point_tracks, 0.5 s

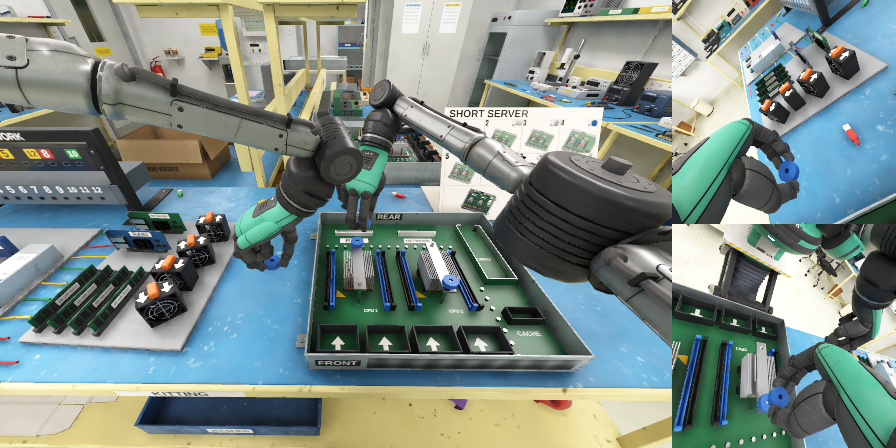R 55 -7 498, -2 79 61, -51 52 -69, 19, tips 15 28 124, 24 61 125, 7 62 125, -10 43 56, -22 42 51. L -106 60 418, 0 79 61, 100 0 0, 19, tips 15 -29 124, 24 -63 125, 6 -63 124, -10 -43 56, -22 -41 51. Base. Camera 433, 0 -79 -61
0: (368.8, 162.8, 0.424)
1: (366.8, 214.7, 0.511)
2: (358.3, 224.8, 0.484)
3: (0.015, 0.028, 0.124)
4: (0.024, 0.061, 0.125)
5: (0.007, 0.062, 0.125)
6: (-0.010, 0.043, 0.056)
7: (-0.022, 0.042, 0.051)
10: (257.4, 197.9, 0.344)
11: (283.1, 259.4, 0.418)
12: (259.7, 259.4, 0.418)
13: (0.015, -0.029, 0.124)
14: (0.024, -0.063, 0.125)
15: (0.006, -0.063, 0.124)
16: (-0.010, -0.043, 0.056)
17: (-0.022, -0.041, 0.051)
base: (0.000, 0.000, 0.000)

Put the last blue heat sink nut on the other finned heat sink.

0: (368.1, 162.8, 0.425)
1: (364.7, 216.6, 0.506)
2: (359.6, 222.7, 0.490)
3: (0.016, 0.041, 0.121)
4: (0.023, 0.056, 0.124)
5: (0.006, 0.055, 0.122)
7: (-0.021, 0.041, 0.051)
10: (256.8, 197.9, 0.345)
11: (278.1, 259.3, 0.419)
12: (263.7, 259.4, 0.419)
13: (0.015, -0.042, 0.120)
14: (0.022, -0.055, 0.123)
15: (0.006, -0.059, 0.123)
17: (-0.021, -0.041, 0.052)
base: (0.000, -0.095, -0.001)
